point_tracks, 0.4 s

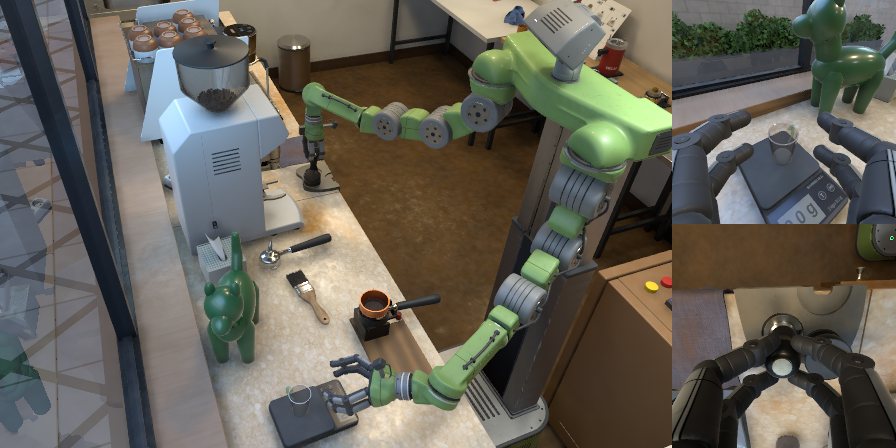R -83 -248 2162, -4 75 66, 34 63 -70, 8, tips 22 -10 143, 18 14 145, -18 11 145, -18 -13 145. L -6 362 1343, -95 4 31, 22 -64 74, 62, tips 18 39 146, 18 -39 146, -18 -39 146, -18 39 146. Base. Camera 1321, 2 -75 -66
0: (312.6, 127.2, 2.083)
1: (311.0, 153.2, 2.172)
2: (313.4, 157.5, 2.152)
3: (0.022, -0.010, 0.143)
4: (0.018, 0.014, 0.145)
5: (-0.018, 0.011, 0.145)
6: (-0.018, -0.013, 0.145)
10: (384.0, 384.4, 1.305)
11: (336.3, 367.5, 1.373)
12: (328.5, 397.6, 1.313)
13: (0.018, 0.039, 0.146)
14: (0.018, -0.039, 0.146)
15: (-0.018, -0.039, 0.146)
16: (-0.018, 0.039, 0.146)
base: (0.000, 0.000, 0.000)

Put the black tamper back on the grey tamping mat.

0: (312.5, 127.2, 2.083)
1: (310.0, 151.8, 2.179)
2: (314.2, 159.0, 2.145)
3: (0.020, -0.024, 0.146)
4: (0.018, 0.023, 0.146)
5: (-0.018, 0.024, 0.146)
6: (-0.018, -0.023, 0.146)
10: (383.7, 384.7, 1.305)
11: (336.1, 367.7, 1.373)
12: (328.2, 397.9, 1.313)
